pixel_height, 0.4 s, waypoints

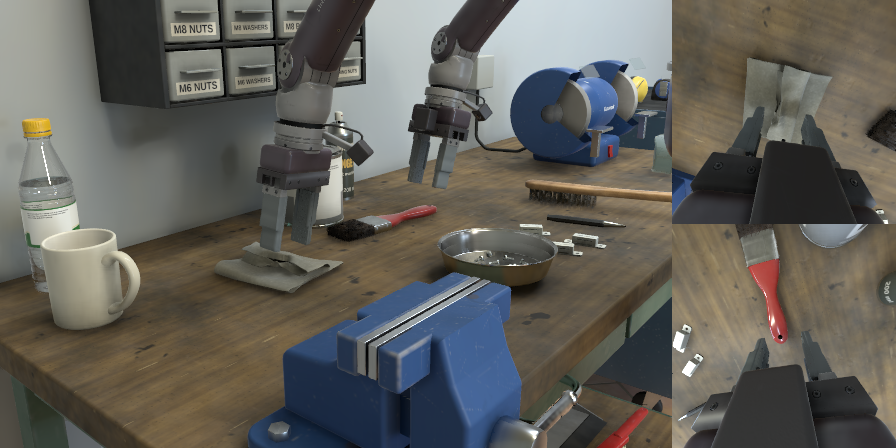R 152 258 1114, -21 96 -17, -62 0 79, 48. L -73 272 845, -16 98 -5, 56 14 82, 55. Camera 319, -1 29 96, 100 2 0

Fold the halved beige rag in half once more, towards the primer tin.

R426178060 L282238047524499479500
